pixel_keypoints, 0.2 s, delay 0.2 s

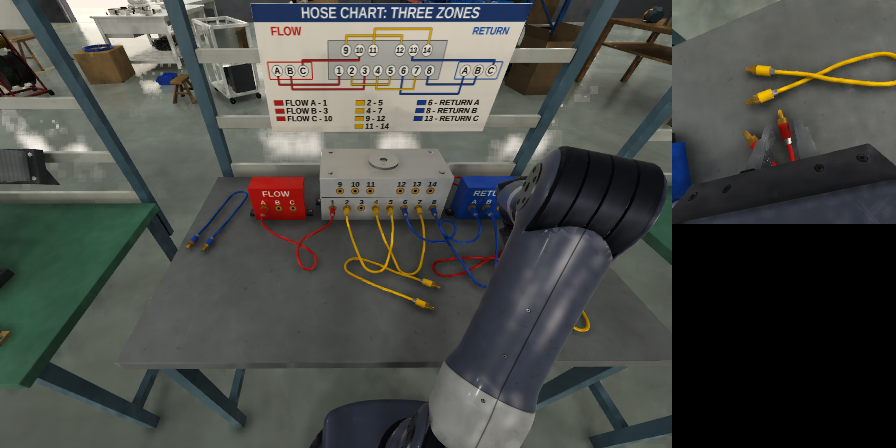R 504 82 715, 49 65 58, -5 68 -73, 29. Base. Head 0 44. Camera 585, 0 -72 -69

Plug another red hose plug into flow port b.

R679508516679539514688560515 B500500500 E499500
